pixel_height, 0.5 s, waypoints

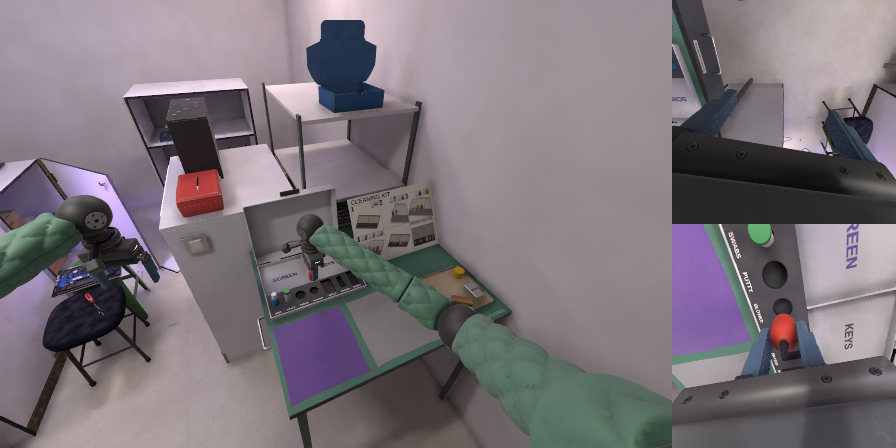R -80 732 664, -1 100 0, -39 -1 92, 30. L -536 546 467, 0 100 0, -98 0 -17, 110. Base. Head -10 37. Camera 853, 0 61 79, 100 -1 0

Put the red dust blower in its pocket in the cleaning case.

R312278091500500500497 L130279307500500500500 B500500500
